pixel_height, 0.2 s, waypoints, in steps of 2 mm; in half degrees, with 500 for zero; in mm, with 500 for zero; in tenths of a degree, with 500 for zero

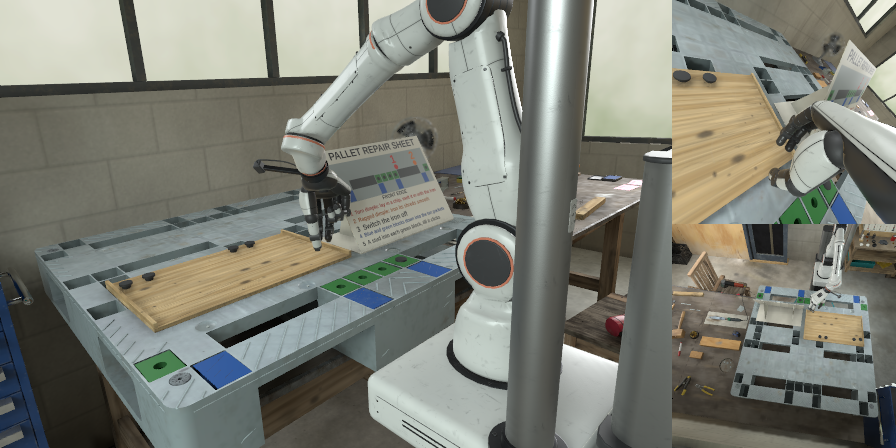R -60 345 1066, 1 100 0, 21 0 98, 44, tips 21 34 177, 34 99 178, 9 99 178, -14 57 93, -31 55 84. Base. Camera 1396, -2 28 96, 100 6 0

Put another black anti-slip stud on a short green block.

R302234526500496501501t500500500i500501500m500500500r500500500l500500500 B500500500
